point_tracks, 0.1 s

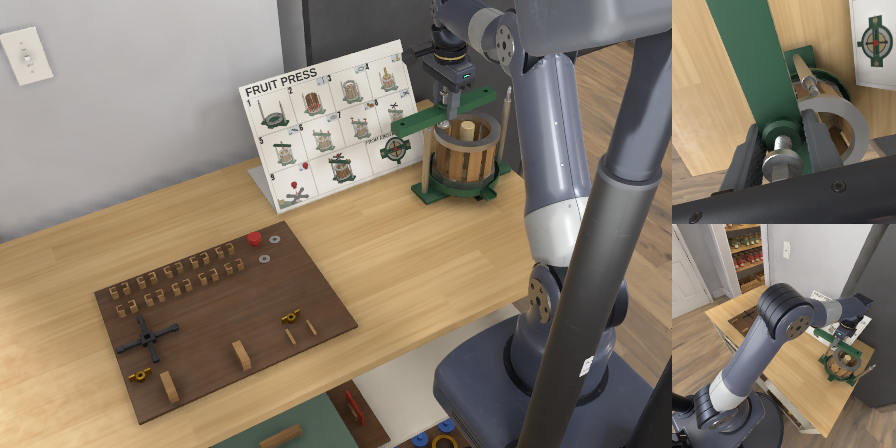R 229 -242 1393, 5 72 69, -51 -58 64, 34. Base. Camera 1041, -4 -73 -68
0: (448.2, 56.4, 1.310)
1: (452.3, 113.6, 1.375)
2: (436.6, 101.6, 1.410)
base: (0.000, 0.000, 0.000)

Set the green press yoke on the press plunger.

0: (450.9, 53.7, 1.313)
1: (452.6, 109.9, 1.382)
2: (441.0, 100.3, 1.410)
